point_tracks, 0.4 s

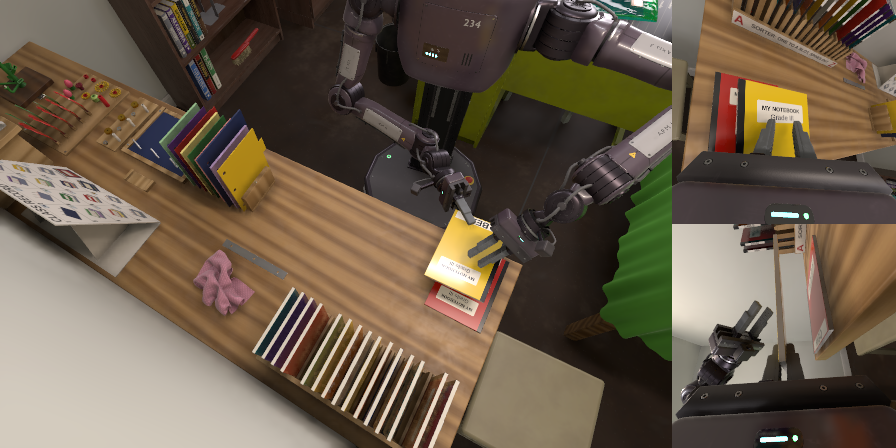R 343 -6 956, 29 82 -50, 9 49 87, 7. L 329 77 859, -63 54 56, -72 -67 -16, 24. Base. Camera 950, -8 -43 -90
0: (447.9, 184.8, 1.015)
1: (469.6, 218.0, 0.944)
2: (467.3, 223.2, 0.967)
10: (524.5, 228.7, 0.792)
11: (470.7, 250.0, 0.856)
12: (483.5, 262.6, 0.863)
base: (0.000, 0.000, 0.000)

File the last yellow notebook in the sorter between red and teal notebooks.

0: (411.5, 176.1, 1.015)
1: (434.9, 201.3, 0.929)
2: (434.5, 206.8, 0.944)
10: (524.4, 224.0, 0.715)
11: (461.3, 236.1, 0.782)
12: (471.9, 251.7, 0.793)
